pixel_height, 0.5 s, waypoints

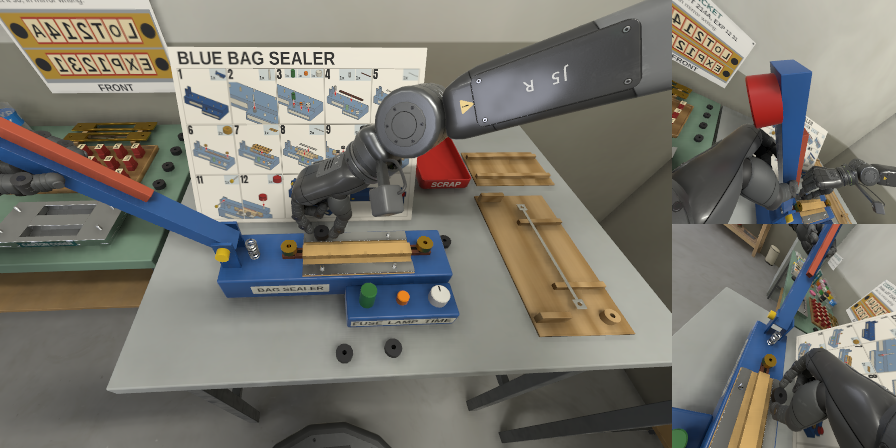R -19 359 285, -1 100 0, -98 -1 20, 13, tips 15 27 125, 15 65 125, 7 44 74, -10 40 66, -21 39 59. L -291 204 246, 98 17 4, 4 0 -100, 16, tips 15 -25 124, 15 -66 126, 6 -45 62, -10 -43 55, -22 -41 51. Base. Head -4 40. Camera 446, 1 77 64, 100 -1 0

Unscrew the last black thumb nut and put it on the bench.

R320228088501386499487t500511497i501489497m500500498r500500497l500500498 L060164243499500501485t503485496i502516496m500500500r500500500l501501501 B500500500 E502499
